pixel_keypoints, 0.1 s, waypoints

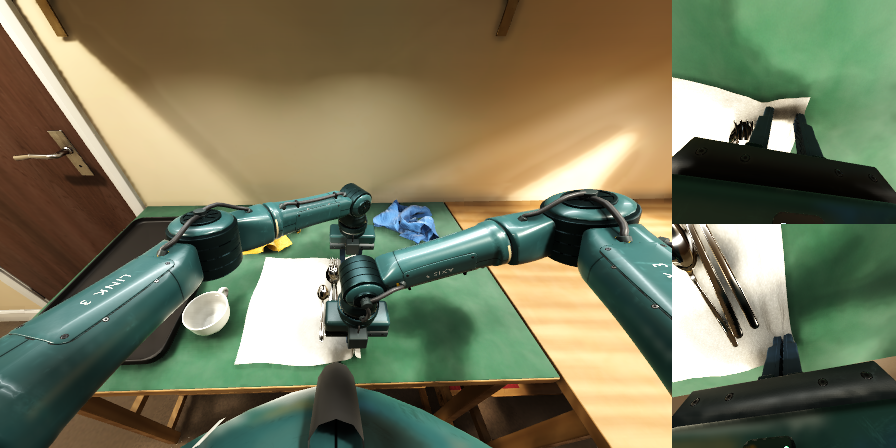R 36 246 481, 0 77 64, 100 0 0, 2. L 40 106 648, -1 76 65, 100 1 -1, 29. Base. Head 0 40. Camera 1311, 0 -77 -64

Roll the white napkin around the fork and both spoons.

R520630504513674504521674503 L515507505520555505505554504 B500500500 E500502
